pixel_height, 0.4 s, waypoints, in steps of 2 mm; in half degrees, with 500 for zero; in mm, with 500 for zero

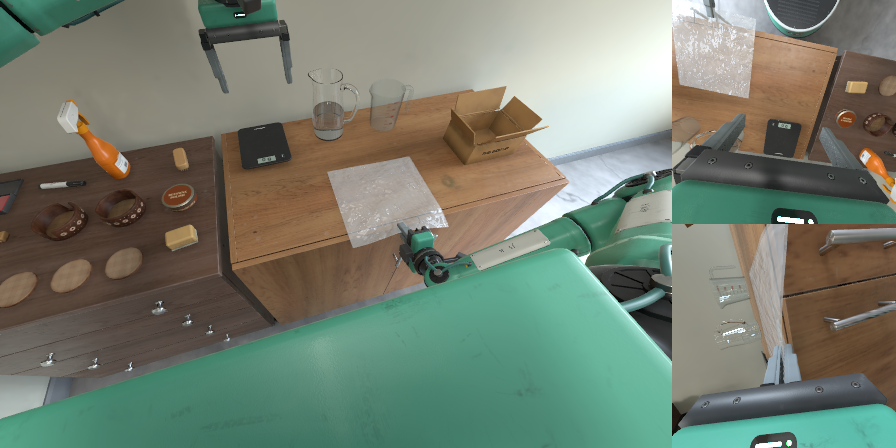R 186 605 376, -24 36 90, 10 93 -35, 3. L -150 253 489, 0 100 0, -96 0 -29, 110. Camera 1424, 0 84 54, 100 0 0

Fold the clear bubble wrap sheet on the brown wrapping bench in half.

R402212433471500493502 L256079586500500500500
